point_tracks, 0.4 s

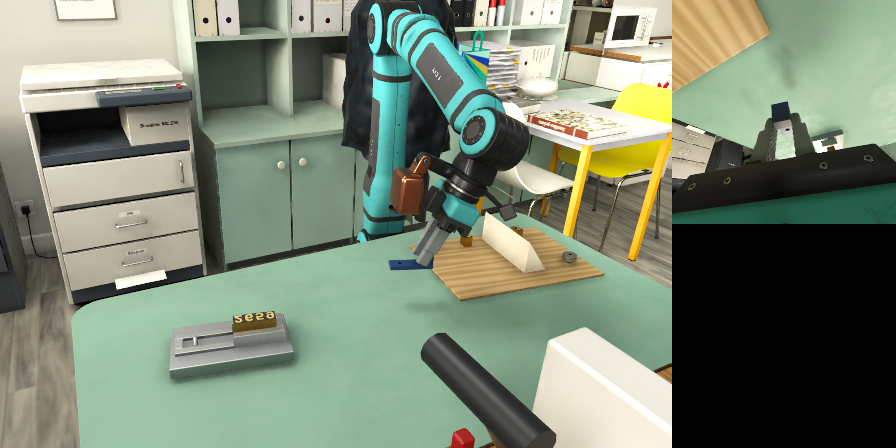R 149 51 914, -44 82 36, 8 43 -90, 21. Camera 1353, 1 -90 -43
0: (458.3, 193.9, 0.872)
1: (418.9, 246.9, 0.933)
2: (424.4, 258.5, 0.896)

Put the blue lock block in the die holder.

0: (393.5, 204.2, 0.829)
1: (356.0, 261.4, 0.882)
2: (359.6, 271.1, 0.854)
